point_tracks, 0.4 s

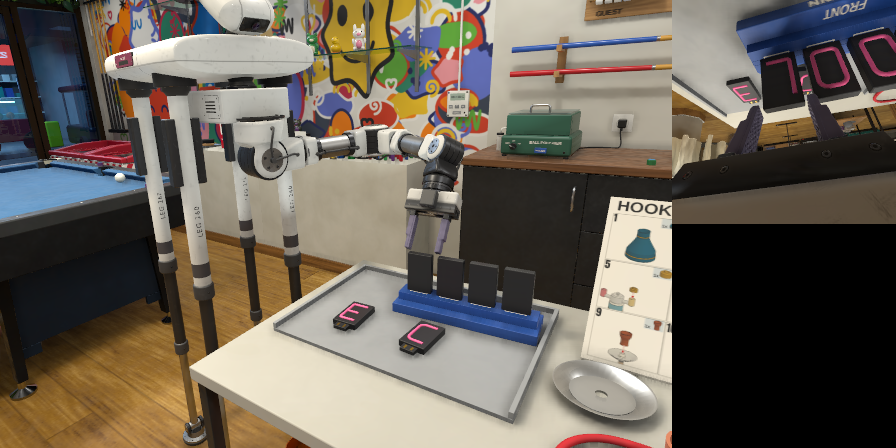R 189 47 918, -27 94 -21, 85 13 -51, 56. Base. Camera 477, -4 -95 -30
0: (434.7, 193.1, 0.944)
1: (406.1, 242.0, 0.937)
2: (439.8, 247.5, 0.899)
base: (0.000, 0.000, 0.000)

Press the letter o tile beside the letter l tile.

0: (435.3, 161.6, 0.924)
1: (401.6, 212.5, 0.937)
2: (450.0, 218.2, 0.883)
